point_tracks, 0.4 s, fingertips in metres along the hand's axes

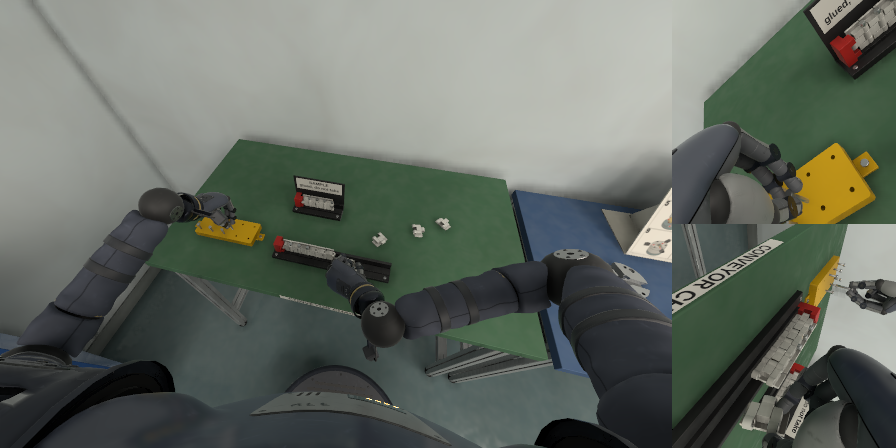R 38 105 625, 30 -34 89, -95 -11 28, 9, tips 15 30 124, 15 65 125, 6 45 63, -10 43 56, -22 42 51. L -308 -3 699, -4 57 82, -24 79 -56, 0, tips 16 -41 125, 24 -57 125, 6 -53 126, -10 -41 60, -22 -40 55. Base. Head 7 54. Camera 652, 0 -59 -81
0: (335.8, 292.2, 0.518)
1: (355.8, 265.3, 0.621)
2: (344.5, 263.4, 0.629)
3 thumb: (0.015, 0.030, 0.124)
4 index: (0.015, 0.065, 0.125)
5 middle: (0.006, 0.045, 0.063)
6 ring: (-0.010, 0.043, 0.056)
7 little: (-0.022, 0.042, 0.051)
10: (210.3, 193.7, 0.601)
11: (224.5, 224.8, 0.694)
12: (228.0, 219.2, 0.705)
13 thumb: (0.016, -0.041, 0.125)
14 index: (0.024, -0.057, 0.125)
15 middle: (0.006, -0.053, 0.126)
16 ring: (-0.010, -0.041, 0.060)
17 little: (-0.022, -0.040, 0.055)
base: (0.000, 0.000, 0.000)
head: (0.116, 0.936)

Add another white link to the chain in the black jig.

0: (343.4, 289.8, 0.550)
1: (353.1, 261.0, 0.657)
2: (345.8, 259.4, 0.658)
3 thumb: (0.015, 0.041, 0.121)
4 index: (0.017, 0.053, 0.122)
5 middle: (0.006, 0.045, 0.064)
7 little: (-0.021, 0.041, 0.052)
10: (210.3, 193.7, 0.601)
11: (224.5, 224.7, 0.694)
12: (228.0, 219.2, 0.705)
13 thumb: (0.016, -0.046, 0.124)
14 index: (0.023, -0.053, 0.124)
15 middle: (0.006, -0.051, 0.125)
16 ring: (-0.010, -0.042, 0.060)
17 little: (-0.021, -0.040, 0.055)
